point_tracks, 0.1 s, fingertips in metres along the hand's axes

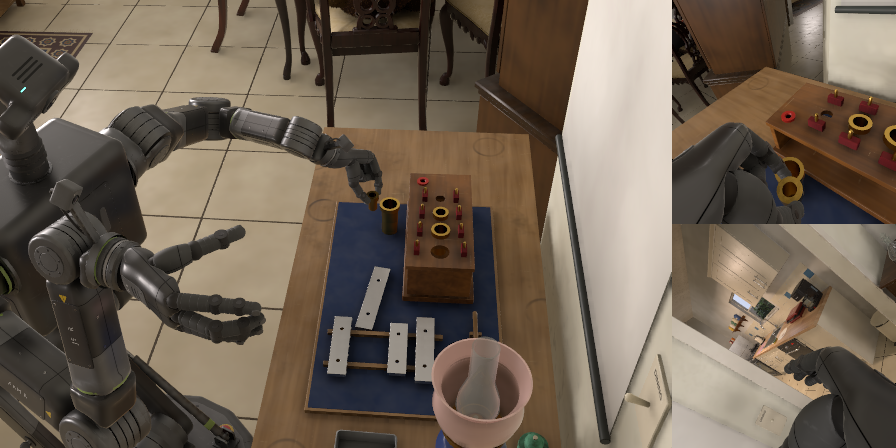R -104 53 833, 97 -20 12, 23 71 -66, 96, tips 15 -12 123, 21 106 124, 4 106 125, -13 107 122, -28 104 102. L 80 -67 1645, 37 84 39, -65 54 -54, 13, tips 15 -26 124, 16 -63 125, 7 -45 63, -10 -43 56, -22 -42 51. Base. Camera 1233, -5 -73 -68
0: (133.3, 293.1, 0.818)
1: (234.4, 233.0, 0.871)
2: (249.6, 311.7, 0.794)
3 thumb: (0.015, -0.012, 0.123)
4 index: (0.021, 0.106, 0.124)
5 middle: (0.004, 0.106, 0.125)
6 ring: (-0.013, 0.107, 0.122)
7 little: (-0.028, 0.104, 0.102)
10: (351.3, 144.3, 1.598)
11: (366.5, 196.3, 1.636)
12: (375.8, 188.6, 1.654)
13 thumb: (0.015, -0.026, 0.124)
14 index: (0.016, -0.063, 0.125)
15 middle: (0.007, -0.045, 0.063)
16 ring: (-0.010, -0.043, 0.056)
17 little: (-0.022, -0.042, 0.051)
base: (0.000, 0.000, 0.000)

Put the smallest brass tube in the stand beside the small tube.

0: (134.1, 293.1, 0.818)
1: (235.2, 233.1, 0.871)
2: (250.5, 311.8, 0.794)
10: (372.8, 130.5, 1.578)
11: (390.0, 181.7, 1.620)
12: (395.2, 176.9, 1.632)
13 thumb: (0.016, -0.037, 0.122)
14 index: (0.017, -0.052, 0.122)
16 ring: (-0.010, -0.042, 0.056)
